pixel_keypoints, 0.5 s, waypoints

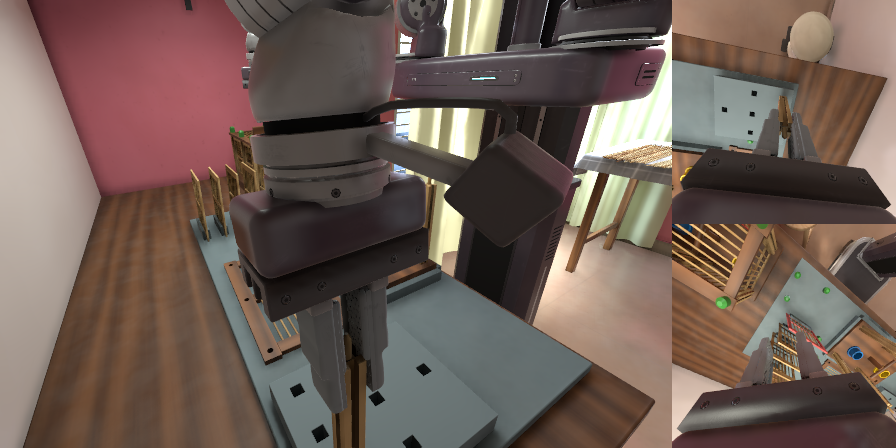R -183 -286 827, 3 90 43, 97 8 -23, 34. L 7 95 199, 9 94 33, -86 24 -45, 17. Base. Camera 1137, -3 -90 -43

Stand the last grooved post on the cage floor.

R426266501422340501441340501 L499325631503596625526582582 B500499500
